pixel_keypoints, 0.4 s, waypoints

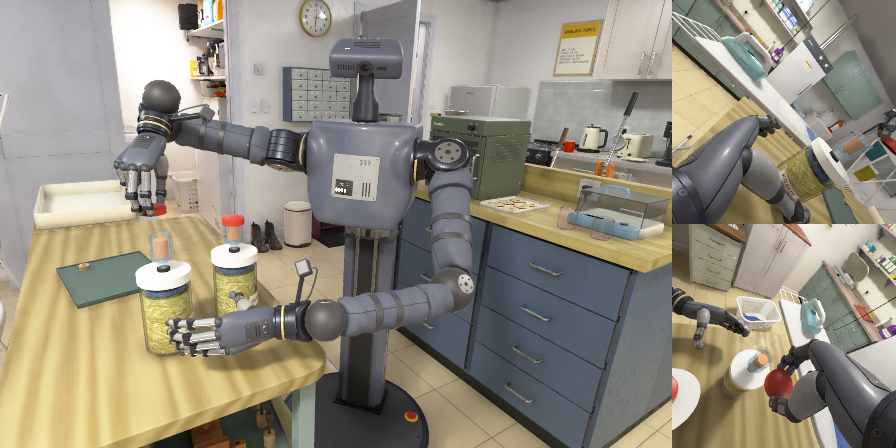R -355 -37 806, -3 95 32, -10 31 -94, 39, tips 15 19 124, 24 73 126, 6 74 125, -10 43 56, -22 42 51. L -238 154 750, -82 -14 55, 57 -25 78, 96, tips 15 20 118, 21 -114 120, 3 -114 121, -13 -115 117, -29 -112 97. Base. Camera 502, 4 -95 -31

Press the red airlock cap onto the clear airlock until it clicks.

R316397444327489439320501454t504541484i498478494m499479492r500500500l501499501 L415653500392608497341645503t501501500i500500500m500500501r500501500l500499499 B500500500
